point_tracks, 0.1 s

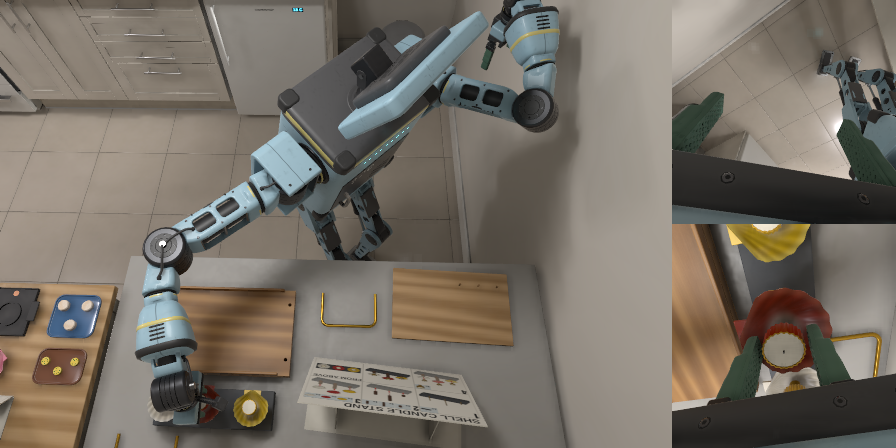R -333 440 1149, 2 45 89, 3 89 -45, 43. L 475 -496 1367, 1 45 89, -73 62 -30, 110. Base. Camera 1378, -2 -45 -89
0: (184.9, 395.6, 1.042)
1: (201.2, 388.0, 1.164)
2: (198.5, 415.5, 1.135)
10: (510.7, 19.3, 1.260)
11: (483.2, 65.0, 1.348)
12: (511.0, 42.5, 1.387)
base: (0.000, 0.000, 0.000)

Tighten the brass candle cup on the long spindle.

0: (185.0, 395.6, 1.043)
1: (195.2, 389.8, 1.162)
2: (204.7, 413.7, 1.137)
10: (510.7, 19.2, 1.260)
11: (483.2, 64.9, 1.348)
12: (510.9, 42.4, 1.386)
